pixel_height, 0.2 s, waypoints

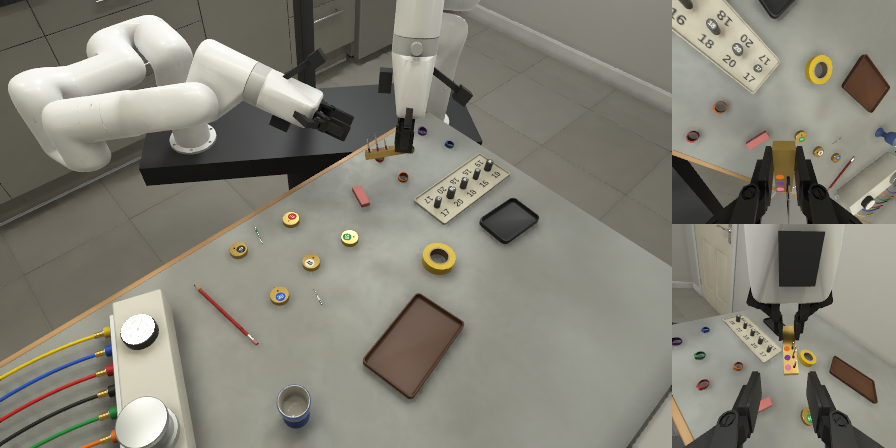R 6 568 706, 90 34 -26, -14 -34 -93, 47. L 128 573 677, -3 95 -32, -9 -33 -94, 21. Camera 757, 0 77 63, 100 0 0

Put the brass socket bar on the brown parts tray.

R323111209500500500503 L408156172503486507479
